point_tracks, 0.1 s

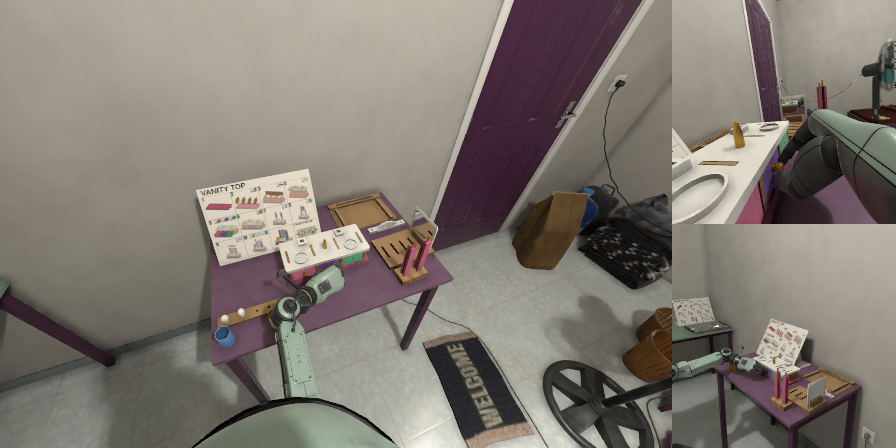R -19 162 922, 7 -9 99, 92 -38 -10, 4, tips 19 39 148, 21 71 150, 8 54 76, -14 51 67. Base. Head -23 43. Camera 805, 0 -73 -69
0: (326.5, 277.4, 0.803)
1: (326.8, 268.7, 0.923)
2: (332.9, 266.3, 0.921)
3: (0.019, 0.039, 0.148)
4: (0.021, 0.071, 0.150)
5: (0.008, 0.054, 0.076)
6: (-0.014, 0.051, 0.067)
base: (0.000, 0.000, 0.000)
head: (-0.409, 0.759)

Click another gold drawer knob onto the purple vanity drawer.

0: (326.3, 277.0, 0.804)
1: (327.0, 268.1, 0.925)
2: (332.1, 266.2, 0.923)
3: (0.021, 0.049, 0.146)
4: (0.023, 0.062, 0.147)
5: (0.008, 0.053, 0.076)
6: (-0.014, 0.051, 0.068)
head: (-0.409, 0.761)
